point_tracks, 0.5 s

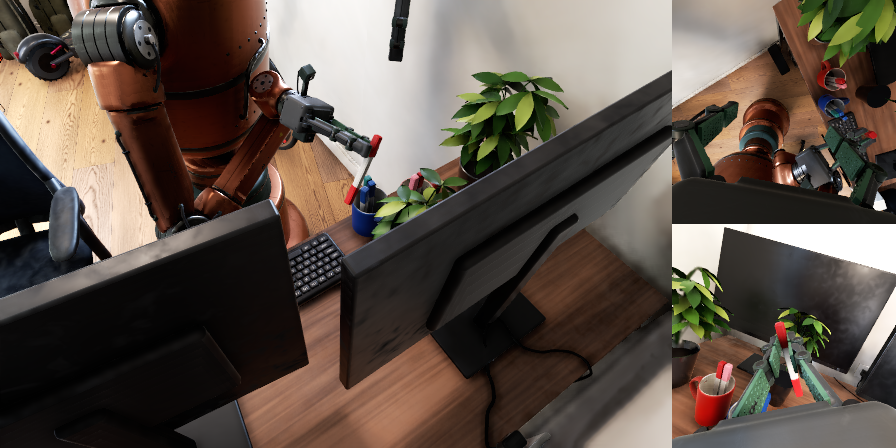R 53 -143 777, 73 51 -45, -60 17 -78, 14. L 123 -366 820, 1 57 82, -17 81 -56, 138. Camera 822, 0 -57 -82
0: (317.6, 120.2, 0.831)
1: (368.3, 145.9, 0.790)
2: (358.3, 146.3, 0.764)
10: (405.9, -28.1, 0.721)
11: (393.9, 60.6, 0.775)
12: (401.1, 15.6, 0.864)

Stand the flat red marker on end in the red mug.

0: (346.7, 92.1, 0.859)
1: (392.0, 113.8, 0.799)
2: (384.6, 116.8, 0.788)
10: (405.7, -28.3, 0.721)
11: (393.8, 60.4, 0.775)
12: (401.0, 15.6, 0.864)
